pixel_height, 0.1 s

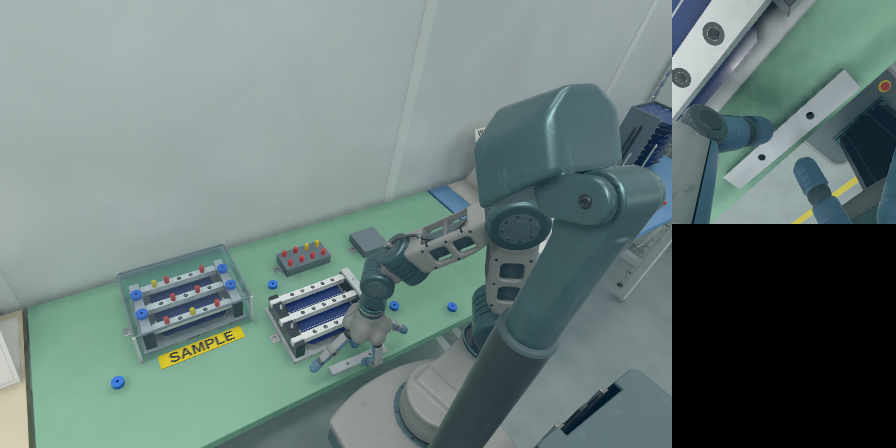R 145 881 585, -1 100 0, 48 0 -88, 31, tips 0 -25 157, 124 0 138, 0 25 157, -124 0 138. Base. Camera 921, 6 64 76, 100 -10 0

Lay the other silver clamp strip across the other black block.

R359354025500500500489t500503499i498500502m500495498r502500502 B500500500
